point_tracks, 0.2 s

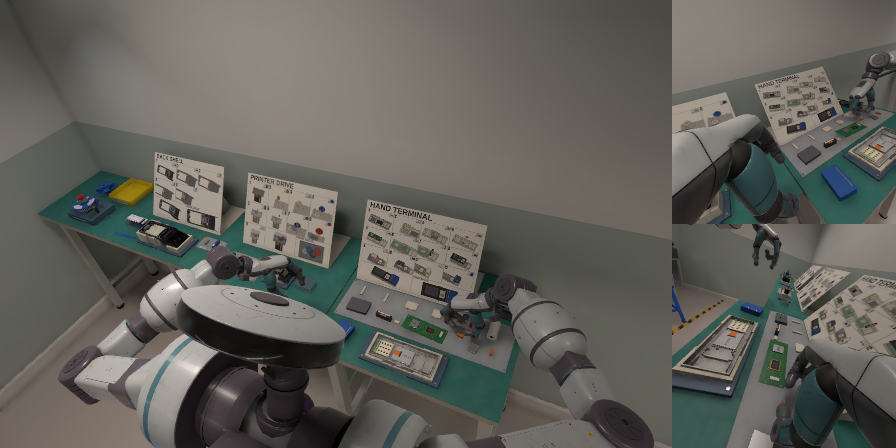R 387 334 1431, -3 85 53, -73 -38 57, 14, tips 24 34 133, 26 82 135, 8 55 93. L -139 210 1468, 48 76 43, -65 64 -41, 33, tips 21 -21 153, 22 -95 155, 9 -54 92. Base. Camera 1259, -13 -75 -64
0: (465.7, 300.6, 1.368)
1: (463.4, 332.4, 1.422)
2: (453.8, 326.8, 1.441)
3: (0.024, 0.034, 0.133)
4: (0.026, 0.082, 0.135)
5: (0.008, 0.055, 0.093)
10: (271.5, 261.1, 1.416)
11: (286.0, 294.1, 1.457)
12: (297.4, 282.5, 1.479)
13: (0.021, -0.021, 0.153)
14: (0.022, -0.095, 0.155)
15: (0.009, -0.054, 0.092)
base: (0.000, 0.000, 0.000)

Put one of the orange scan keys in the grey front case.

0: (465.9, 301.7, 1.376)
1: (463.7, 333.2, 1.430)
2: (454.1, 327.5, 1.449)
4: (0.026, 0.081, 0.135)
5: (0.009, 0.055, 0.093)
10: (271.5, 261.1, 1.416)
11: (286.0, 294.1, 1.457)
12: (297.5, 282.4, 1.479)
14: (0.021, -0.095, 0.155)
15: (0.009, -0.054, 0.093)
